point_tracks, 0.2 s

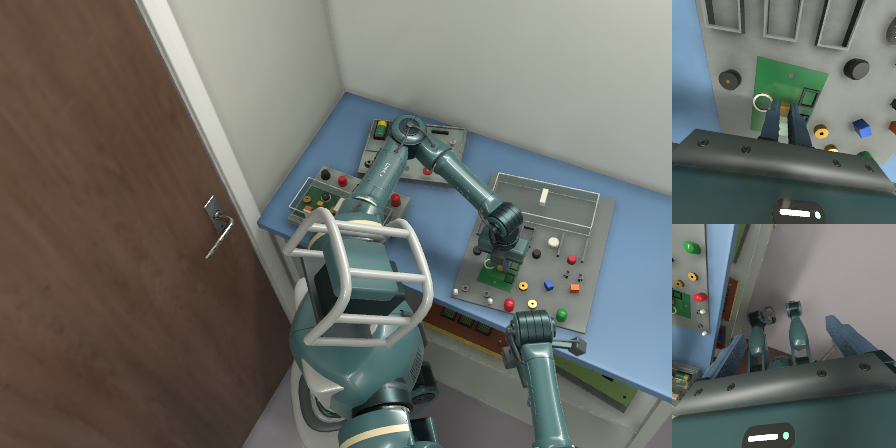R 366 289 1397, 15 53 84, 15 82 -55, 110. L 410 101 1777, 15 53 83, 88 31 -35, 12. Base. Camera 2477, -15 -53 -84
0: (527.7, 347.5, 1.297)
1: (513.4, 340.6, 1.433)
2: (533.0, 403.1, 1.362)
10: (502.6, 238.7, 1.677)
11: (506.6, 265.7, 1.772)
12: (494.0, 261.4, 1.783)
base: (0.000, 0.000, 0.000)

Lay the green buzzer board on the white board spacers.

0: (527.8, 347.5, 1.296)
1: (513.4, 340.5, 1.432)
2: (533.0, 403.0, 1.361)
10: (502.7, 233.7, 1.662)
11: (504.3, 260.3, 1.758)
12: (496.4, 257.7, 1.765)
